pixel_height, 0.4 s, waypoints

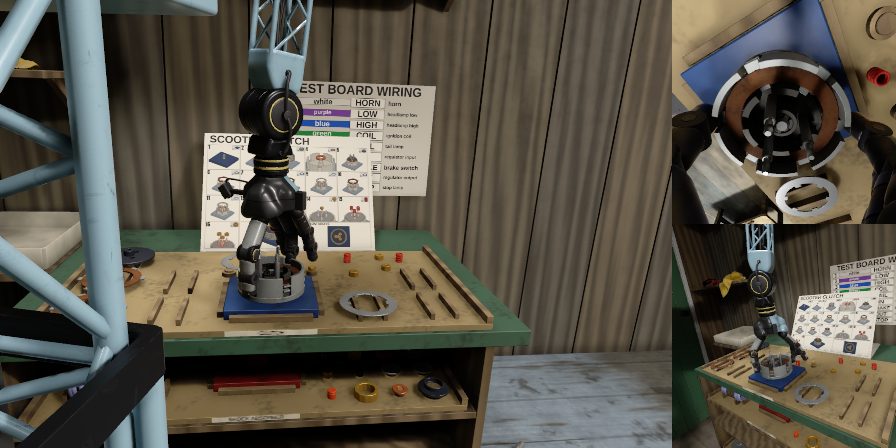R -102 333 838, 1 100 1, 40 -2 92, 116, tips 0 -72 176, 30 106 170, 0 67 178, -30 105 171. Camera 405, 1 28 96, 100 -4 0

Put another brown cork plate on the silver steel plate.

R271267075500500500502t500499500i500500500m500501500
